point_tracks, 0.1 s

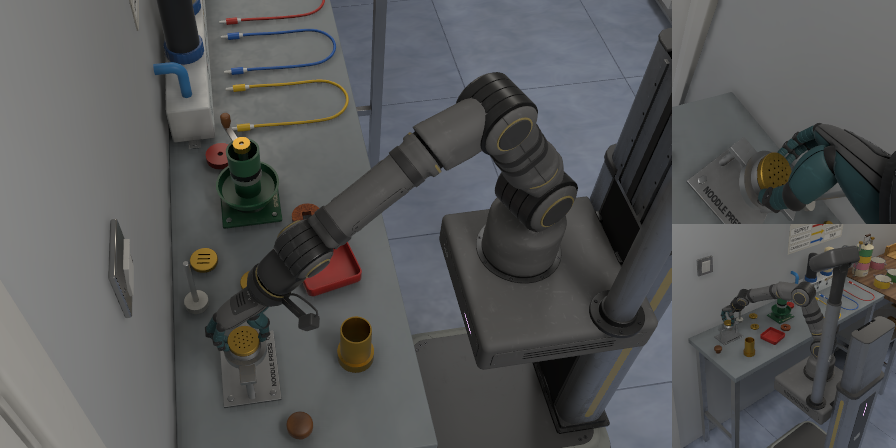R -142 175 1163, 1 60 80, -98 18 -12, 42, tips 13 9 104, 18 64 105, 3 64 105. Base. Camera 1118, -1 -62 -79
0: (231.5, 297.4, 1.067)
1: (261.4, 335.1, 1.167)
2: (220.3, 343.2, 1.159)
3: (0.013, 0.009, 0.104)
4: (0.018, 0.064, 0.105)
5: (0.003, 0.064, 0.105)
base: (0.000, 0.000, 0.000)

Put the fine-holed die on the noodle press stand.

0: (232.0, 297.4, 1.069)
1: (257.1, 336.0, 1.167)
2: (225.6, 342.2, 1.162)
3: (0.014, 0.027, 0.102)
4: (0.017, 0.053, 0.103)
5: (0.003, 0.058, 0.104)
